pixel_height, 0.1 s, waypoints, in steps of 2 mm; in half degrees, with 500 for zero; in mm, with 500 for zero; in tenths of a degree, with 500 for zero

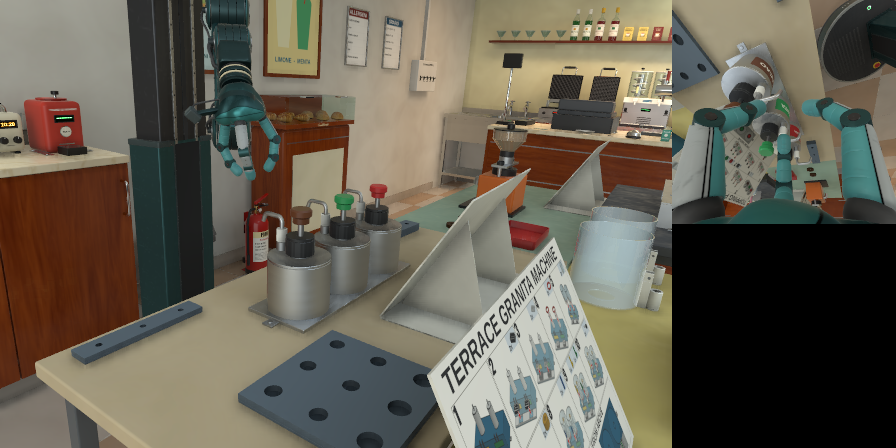R -155 178 921, 18 98 6, -8 -5 100, 50, tips 0 -33 152, 29 17 152, -29 17 152. Base. Camera 1246, 1 29 96, 100 -5 0

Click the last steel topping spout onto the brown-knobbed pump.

done
